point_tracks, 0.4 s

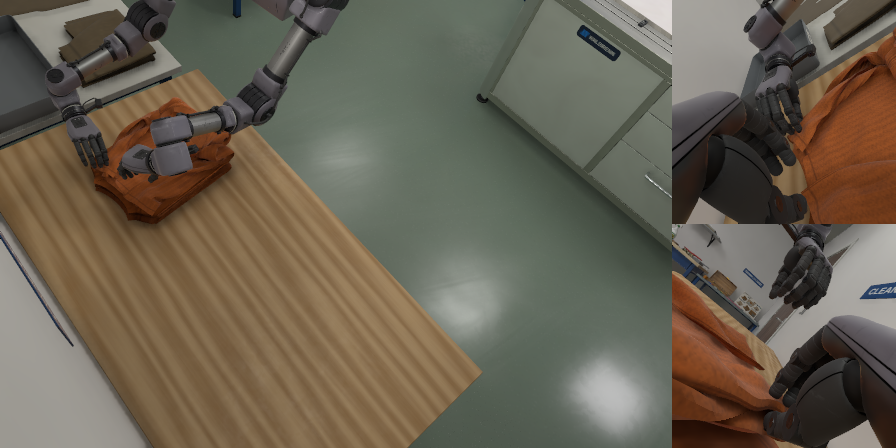R -673 -180 1510, 19 90 39, 58 22 -79, 12, tips 15 32 125, 21 58 126, 5 59 126, -12 60 122, -31 60 110. L -508 -134 1392, -30 46 83, 78 62 -6, 26, tips 15 -26 124, 22 -68 125, 5 -67 125, -13 -68 122, -32 -68 109. Base. Camera 1362, 16 -53 -84
0: (85.5, 119.6, 1.463)
1: (100.1, 159.7, 1.522)
2: (102.6, 161.0, 1.497)
3: (0.015, 0.032, 0.125)
4: (0.021, 0.058, 0.126)
5: (0.005, 0.059, 0.126)
6: (-0.012, 0.060, 0.122)
7: (-0.031, 0.060, 0.110)
10: (143.5, 146.3, 1.292)
11: (150.4, 178.1, 1.391)
12: (137.1, 167.4, 1.394)
13: (0.015, -0.026, 0.124)
14: (0.022, -0.068, 0.125)
15: (0.005, -0.067, 0.125)
16: (-0.013, -0.068, 0.122)
17: (-0.032, -0.068, 0.109)
base: (0.000, 0.000, 0.000)

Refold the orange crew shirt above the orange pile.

0: (85.2, 119.3, 1.467)
1: (100.2, 159.5, 1.521)
2: (101.7, 160.4, 1.505)
3: (0.015, 0.041, 0.124)
4: (0.020, 0.047, 0.125)
5: (0.005, 0.050, 0.125)
6: (-0.012, 0.052, 0.122)
7: (-0.029, 0.050, 0.109)
10: (143.5, 146.3, 1.292)
11: (150.5, 178.1, 1.391)
12: (137.2, 167.4, 1.394)
14: (0.022, -0.067, 0.125)
16: (-0.013, -0.067, 0.122)
17: (-0.033, -0.068, 0.109)
